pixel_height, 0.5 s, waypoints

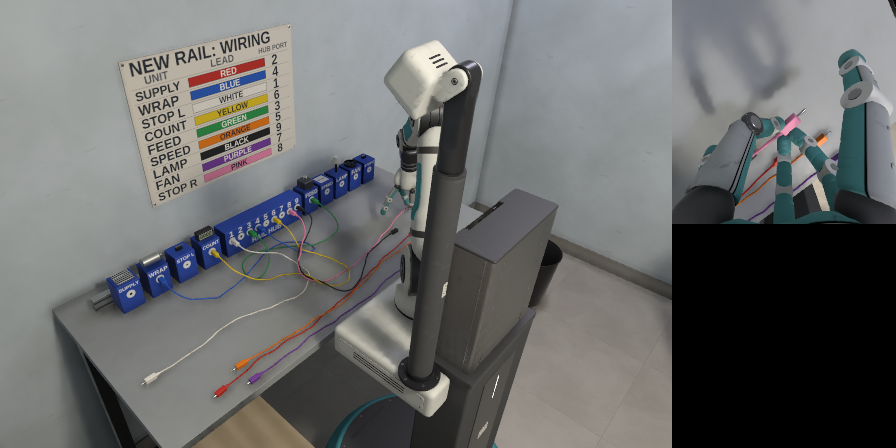R 254 908 1431, 10 99 11, 62 3 -78, 9, tips 0 -12 146, 92 -30 144, 7 11 147, -7 10 146, -93 -30 143. Base. Camera 969, 0 57 82, 100 -1 0

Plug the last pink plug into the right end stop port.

R414182103501457506491t500508496i497502501m496493496r504495497l503501502 B500500500
